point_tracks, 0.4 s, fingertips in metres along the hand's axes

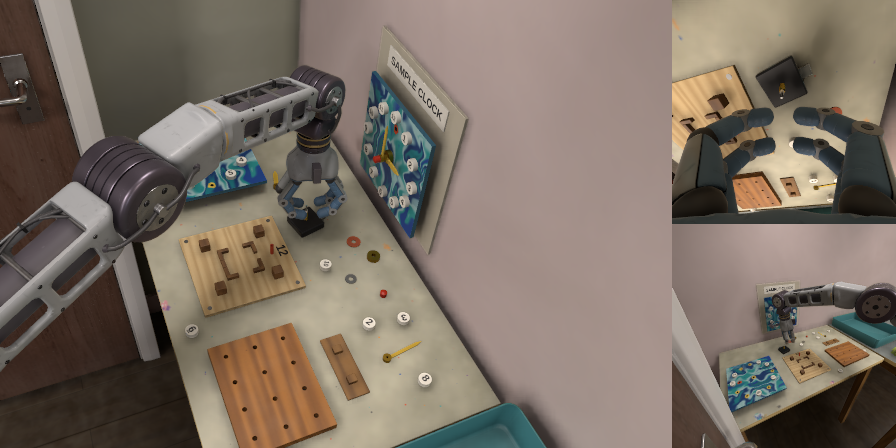R -49 -23 1191, -6 78 63, 98 -7 19, 19, tips 18 -17 131, 18 17 130, -18 17 130, -18 -18 131. Base. Camera 1723, 7 -68 -73
0: (311.6, 158.3, 1.116)
1: (299.2, 211.7, 1.187)
2: (319.1, 210.3, 1.194)
3 thumb: (0.018, -0.017, 0.131)
4 index: (0.018, 0.017, 0.130)
5 middle: (-0.018, 0.017, 0.130)
6 ring: (-0.018, -0.018, 0.131)
base: (0.000, 0.000, 0.000)

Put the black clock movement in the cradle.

0: (309.2, 157.9, 1.127)
1: (297.6, 210.9, 1.198)
2: (317.3, 209.0, 1.206)
3 thumb: (0.018, -0.018, 0.130)
4 index: (0.018, 0.018, 0.130)
5 middle: (-0.018, 0.017, 0.131)
